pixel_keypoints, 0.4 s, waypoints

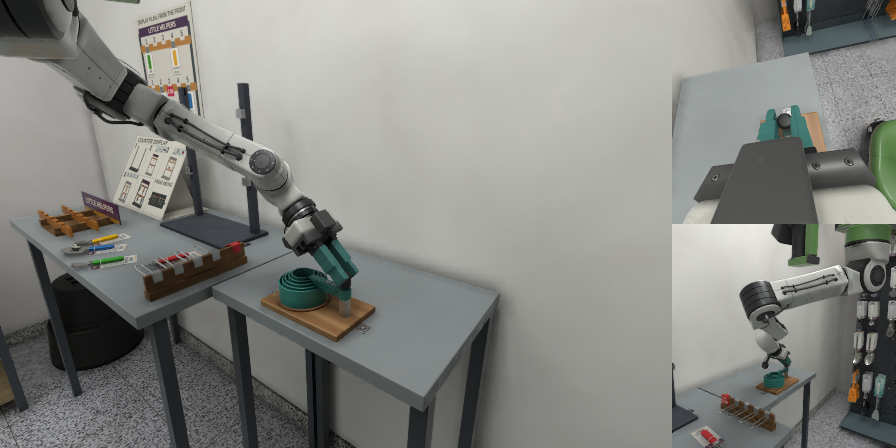R 16 90 646, 59 77 -24, -63 25 -74, 20. Base. Camera 388, -1 -95 -32

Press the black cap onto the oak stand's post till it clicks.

R470506506511579495505585518 B500500500
